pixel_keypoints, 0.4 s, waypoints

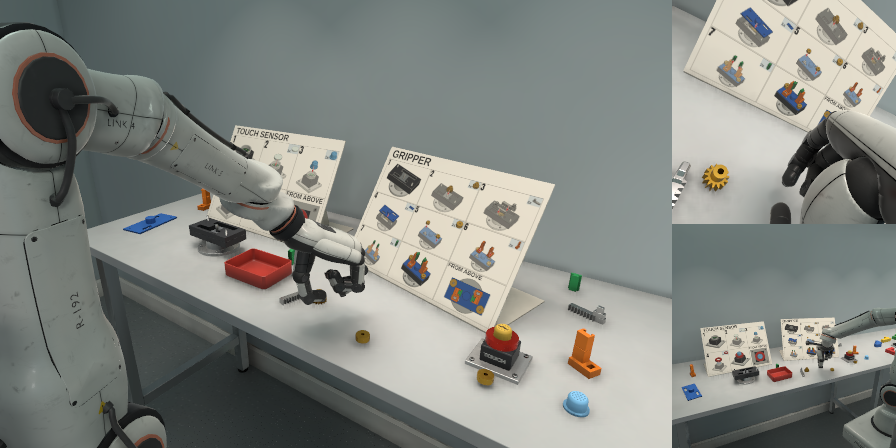R -6 147 908, 5 92 39, 92 -20 33, 10, tips 24 44 154, 25 90 157, 9 62 105, -14 57 94, -30 55 85. Base. Camera 521, -1 -93 -37

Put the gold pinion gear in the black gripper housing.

R489506518487592517498586519t500500500i500500500m500500500r500500500l501500500 B500500500
